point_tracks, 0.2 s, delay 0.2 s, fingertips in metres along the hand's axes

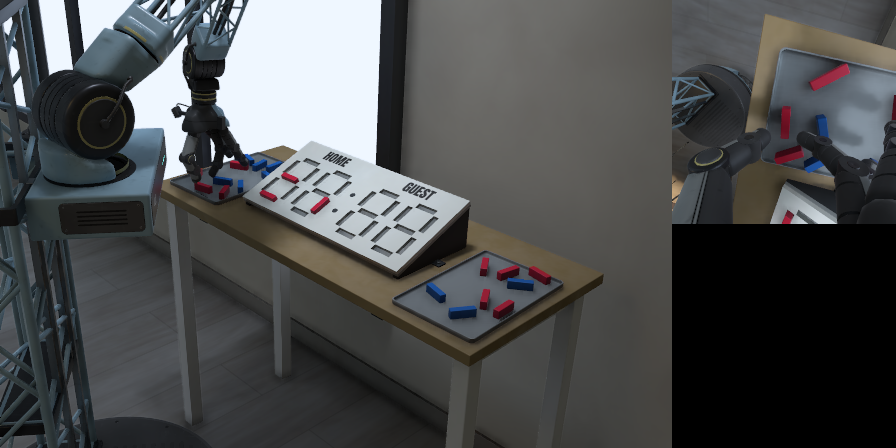R -331 -134 2052, -5 93 37, 58 -28 77, 34, tips 0 -30 176, 30 125 157, 0 27 178, -30 116 164. Base. Camera 822, 1 -90 -43
0: (203.4, 123.8, 2.008)
1: (196.2, 172.5, 2.031)
2: (211.3, 167.7, 2.073)
3 thumb: (0.000, -0.030, 0.176)
4 index: (0.030, 0.125, 0.157)
5 middle: (0.000, 0.027, 0.178)
6 ring: (-0.030, 0.116, 0.164)
base: (0.000, 0.000, 0.000)

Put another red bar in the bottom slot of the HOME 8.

0: (202.7, 125.8, 2.011)
1: (195.6, 174.3, 2.036)
2: (210.6, 169.4, 2.077)
4 index: (0.030, 0.124, 0.157)
5 middle: (0.000, 0.028, 0.178)
6 ring: (-0.030, 0.121, 0.159)
